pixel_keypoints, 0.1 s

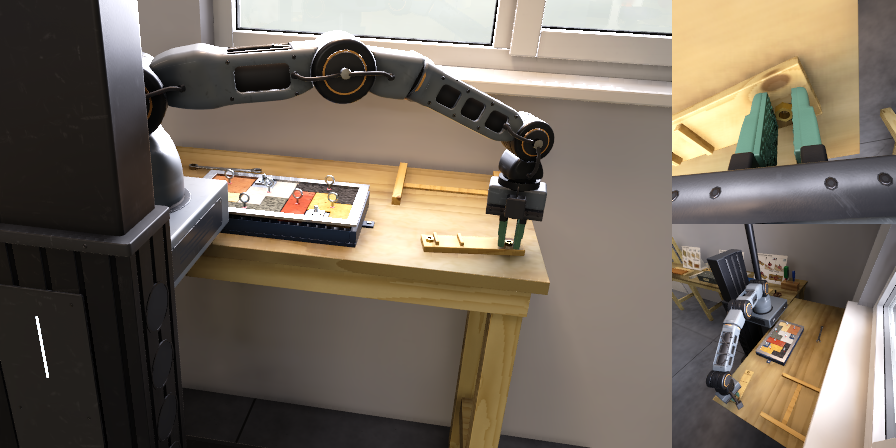R 311 25 1122, -3 91 41, 96 15 -25, 16. Base. Camera 497, 4 -91 -41

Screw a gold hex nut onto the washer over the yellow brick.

R682425499666518497677521501 B500500500
